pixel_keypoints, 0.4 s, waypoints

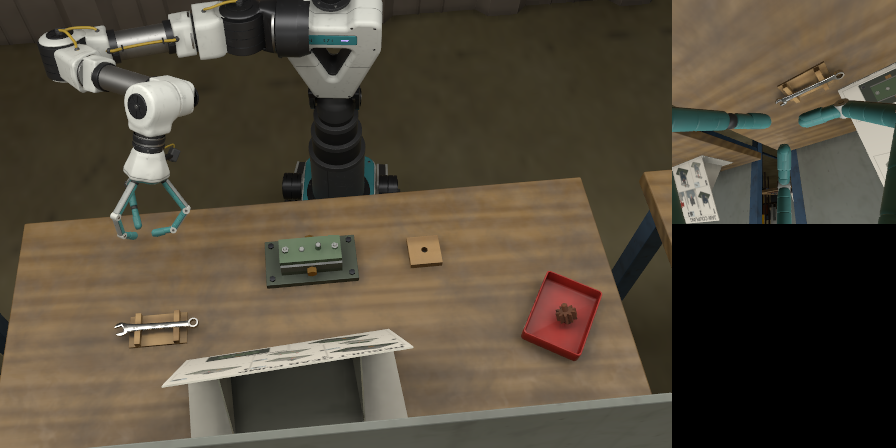R -389 38 1475, -17 89 42, 55 44 -71, 34, tips 0 -22 168, 21 12 168, -21 12 168. Base. Camera 1423, -2 -53 -85

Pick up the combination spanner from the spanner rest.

R311464489297542479319552499t500500500i498499500m502499500 B500500500
